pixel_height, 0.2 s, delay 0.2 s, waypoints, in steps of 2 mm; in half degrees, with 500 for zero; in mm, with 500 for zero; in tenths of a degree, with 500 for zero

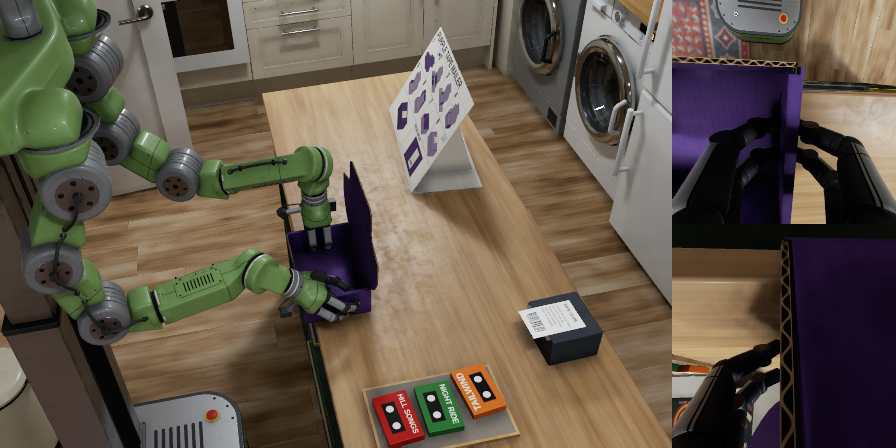R -35 1209 1112, 74 65 18, -24 0 97, 3, tips 19 -8 145, 18 11 143, -18 10 145, -18 -9 144. L -110 1215 1328, -2 100 7, -21 -7 97, 3, tips 18 11 143, 18 -8 142, -18 -9 142, -18 10 142. Base. Camera 2112, -4 66 75, 100 5 0

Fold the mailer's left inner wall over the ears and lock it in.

R375314452500500500497t500523486i500470481m500460471r500537474 L340250448500500500497t500481489i500528482m500529481r500470481 B500500500
